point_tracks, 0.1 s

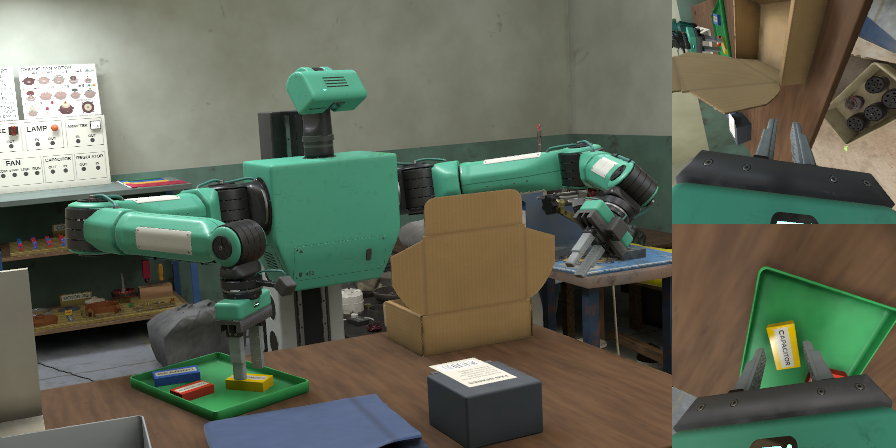R -145 237 1472, 7 99 14, -38 16 -91, 52. L 452 79 1660, -60 73 -31, 65 68 33, 20. Base. Camera 472, -6 -99 -14
0: (241.7, 295.1, 1.455)
1: (257.9, 359.1, 1.504)
2: (237.5, 372.3, 1.439)
10: (608.9, 218.4, 1.697)
11: (582.3, 272.2, 1.666)
12: (570.4, 258.2, 1.653)
base: (0.000, 0.000, 0.000)

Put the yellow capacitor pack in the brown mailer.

0: (242.4, 304.0, 1.457)
1: (258.1, 367.8, 1.506)
2: (238.6, 380.8, 1.443)
10: (608.9, 218.5, 1.697)
11: (582.2, 272.2, 1.666)
12: (570.4, 258.3, 1.653)
